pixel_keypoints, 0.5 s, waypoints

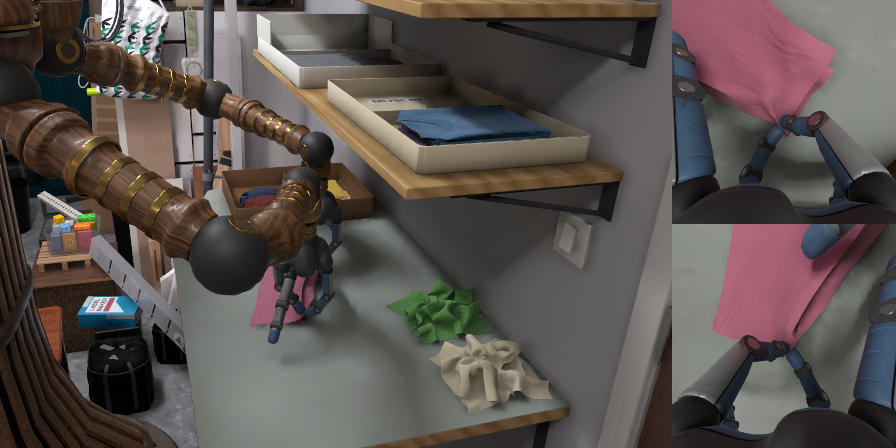R -75 185 1362, -3 91 41, 94 16 -29, 0, tips 0 -2 173, 146 0 157, 0 18 176, -146 0 158. L -55 80 1593, -3 91 41, -94 -17 29, 0, tips 0 5 176, 143 0 160, 0 -13 174, -146 0 157. Camera 1552, 3 -91 -41

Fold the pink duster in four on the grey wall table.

R467554500464626500470627501t500512491i500500500m500488494r500500500 L480482501476545501483547501t500485489i504500496m500511494r499500500
